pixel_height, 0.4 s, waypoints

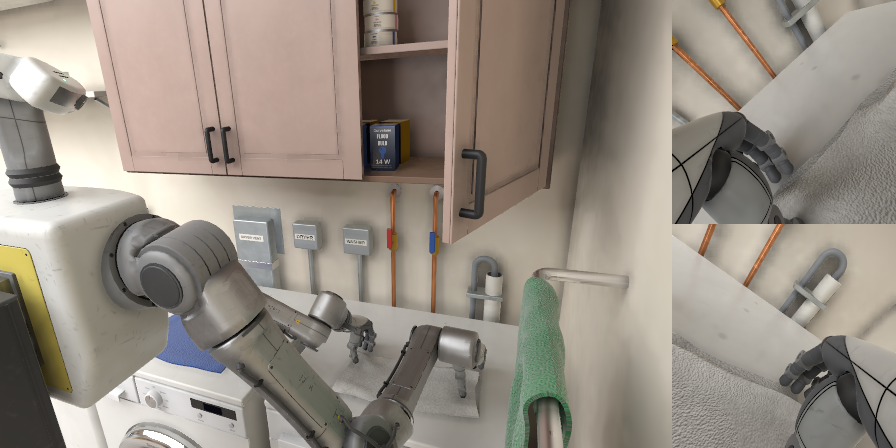R 289 725 885, 9 99 14, 49 -17 86, 82, tips 11 2 134, 25 100 136, 7 101 136, -12 101 131. L 34 731 1014, 4 100 5, -58 6 -81, 44, tips 14 -21 134, 25 -81 135, 7 -82 135, -11 -82 131. Camera 754, -2 32 95, 100 5 0

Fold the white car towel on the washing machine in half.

R464378026501500500482t500508500i500494500m500495499r500491500 L361352021500500500504t499504501i500500500m500500500r500500500
